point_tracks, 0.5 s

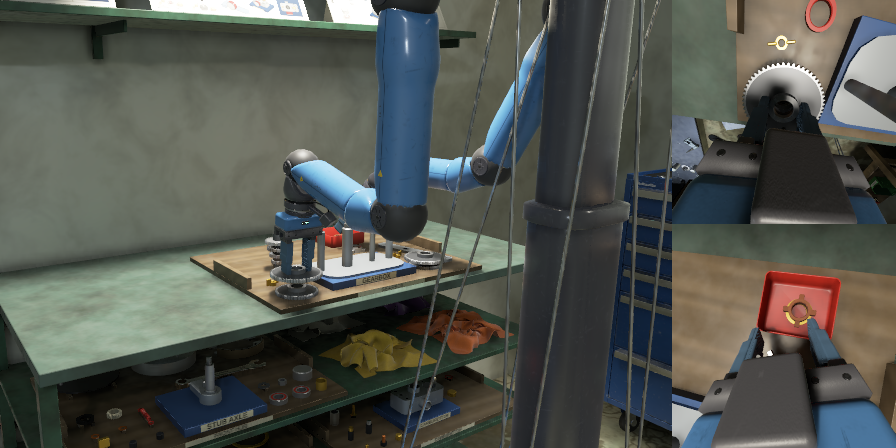R 33 4 1837, -51 68 52, 58 -17 80, 64. L -87 93 1436, -7 95 30, 82 -12 56, 42. Base. Camera 483, 1 -98 -22
0: (369.6, 194.1, 1.775)
1: (338.0, 226.9, 1.804)
2: (354.9, 221.7, 1.871)
10: (298.5, 213.0, 1.400)
11: (307.5, 262.9, 1.454)
12: (283.6, 267.3, 1.419)
base: (0.000, 0.000, 0.000)

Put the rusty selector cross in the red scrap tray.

0: (355.8, 192.1, 1.807)
1: (328.0, 222.4, 1.863)
2: (351.5, 219.0, 1.910)
10: (298.5, 212.2, 1.399)
11: (305.7, 262.4, 1.450)
12: (285.6, 266.0, 1.421)
